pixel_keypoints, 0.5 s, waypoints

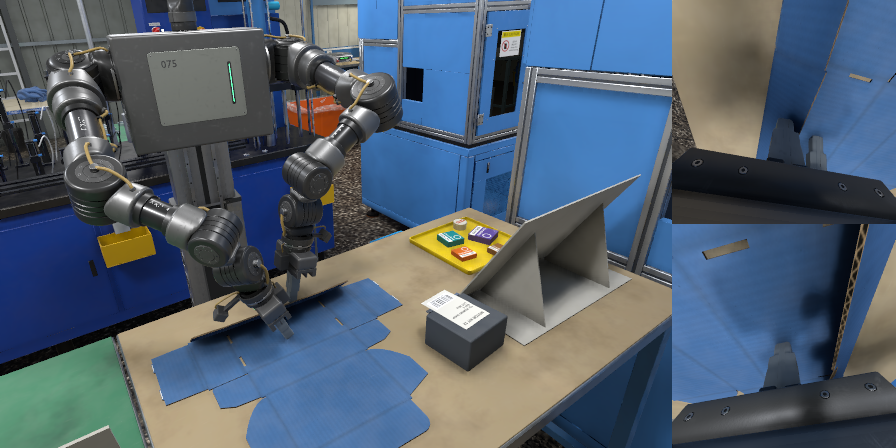R -106 231 955, 37 73 57, -52 -35 78, 0. L -101 163 1015, -12 93 35, 53 36 -77, 0. Base. Camera 633, -4 -90 -43

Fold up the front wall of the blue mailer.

R424611505452668505448659505 L463549502460622502456616502 B500500500
